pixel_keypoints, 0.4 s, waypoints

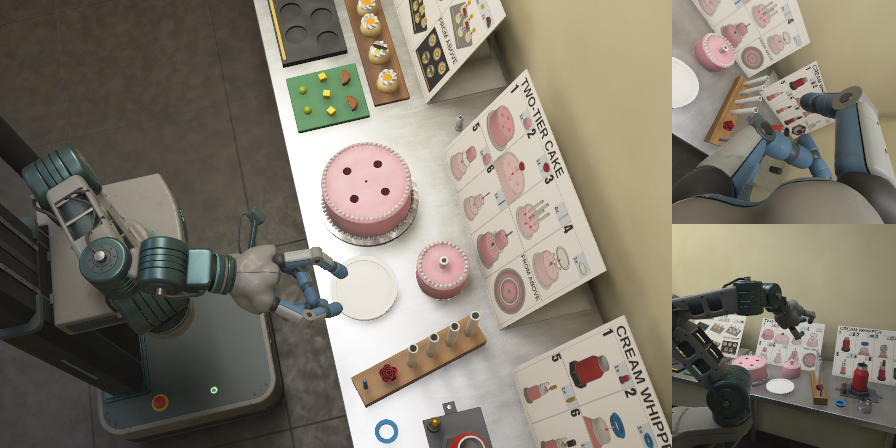R -13 102 1164, 92 16 37, 16 70 -69, 0, tips 0 28 121, 39 0 158, 0 39 158, -39 0 158. Base. Camera 2286, -7 -39 -92

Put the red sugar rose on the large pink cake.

R454633520517645529522654527t500500500i500500500m500500500r500500500
